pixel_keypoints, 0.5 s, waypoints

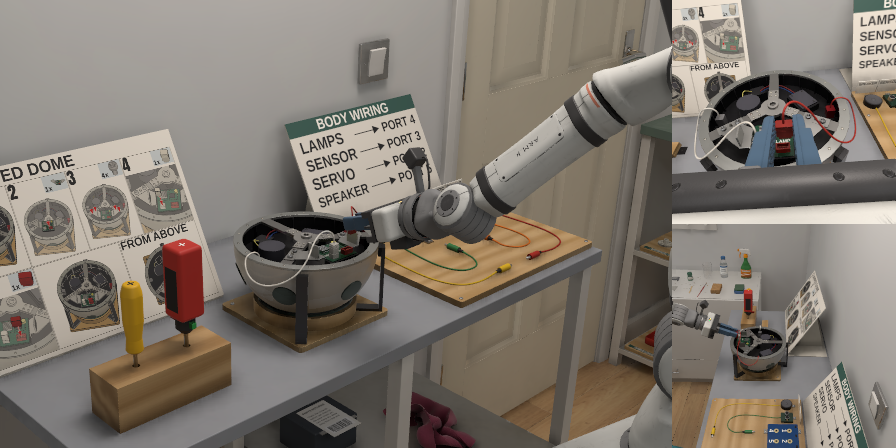R 33 -5 1595, -66 5 75, 72 -25 65, 17. Base. Camera 795, 3 -92 -38

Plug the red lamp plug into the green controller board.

R569499503510507506519502499
